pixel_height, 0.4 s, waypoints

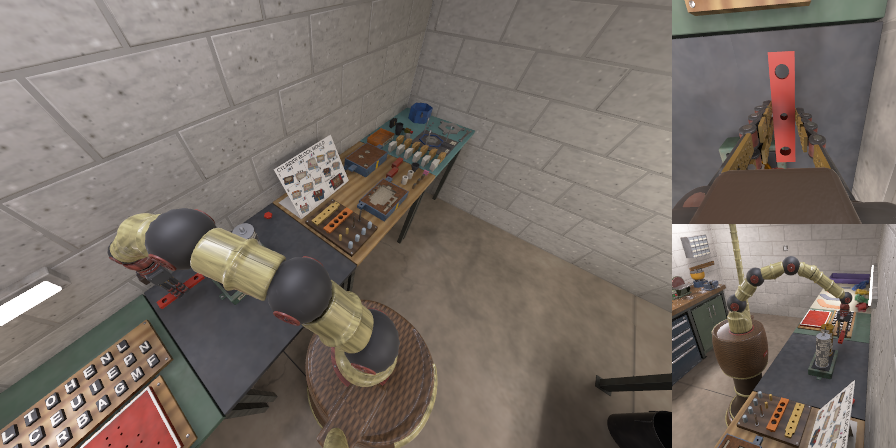R -601 837 342, 0 100 0, -74 0 67, 31. Base. Camera 960, 1 79 62, 100 -1 0

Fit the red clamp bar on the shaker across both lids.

R177267214500500499486 B500500500
